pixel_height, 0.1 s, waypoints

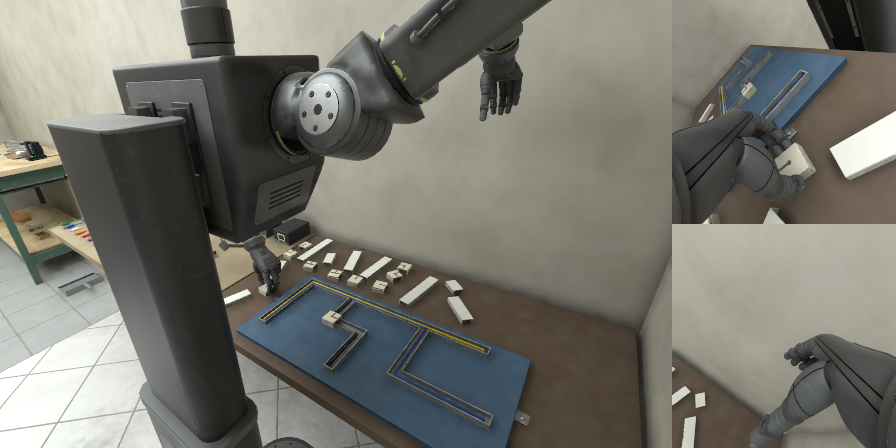R 313 102 738, 0 100 0, 60 0 80, 81, tips 13 -10 103, 18 89 104, 3 90 105, -11 90 102, -24 88 86. L -232 570 833, 0 100 0, -71 0 71, 31, tips 13 -17 104, 20 -60 105, 5 -60 105, -8 -33 52, -17 -33 47. Base. Camera 580, -2 42 91, 100 5 0

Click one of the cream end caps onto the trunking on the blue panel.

R489112477500500500500 L265279035500500500486t502478494i499511498m500511496r500500498l500500499 B500500500
